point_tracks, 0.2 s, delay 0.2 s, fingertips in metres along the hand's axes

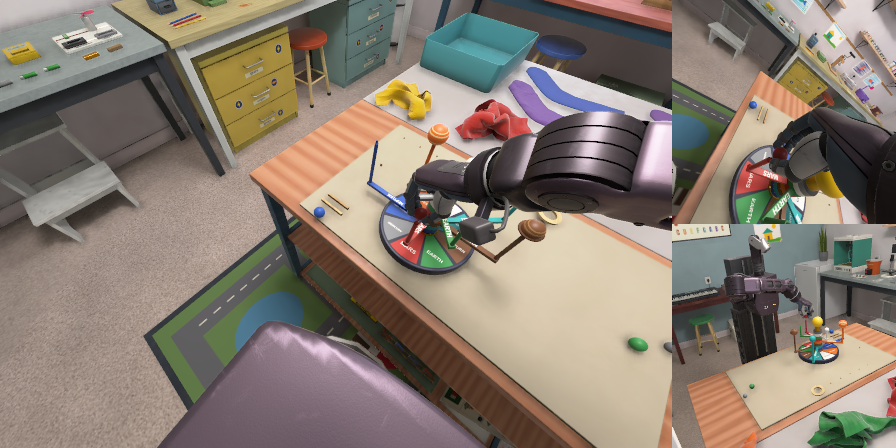R 131 -17 390, 0 54 84, -52 -72 46, 12, tips 13 26 104, 20 49 105, 5 52 104, -8 35 47, -18 35 43. Base. Camera 511, 0 -53 -85
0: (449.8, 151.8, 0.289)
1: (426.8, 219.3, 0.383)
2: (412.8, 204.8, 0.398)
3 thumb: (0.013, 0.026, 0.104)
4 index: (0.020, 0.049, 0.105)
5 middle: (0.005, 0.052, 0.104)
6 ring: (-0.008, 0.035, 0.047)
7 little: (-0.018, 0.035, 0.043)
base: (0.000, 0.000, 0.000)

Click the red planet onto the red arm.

0: (444.2, 163.8, 0.301)
1: (421.2, 223.2, 0.398)
2: (412.7, 214.0, 0.407)
3 thumb: (0.015, 0.041, 0.099)
4 index: (0.018, 0.042, 0.103)
5 middle: (0.005, 0.045, 0.102)
6 ring: (-0.008, 0.036, 0.047)
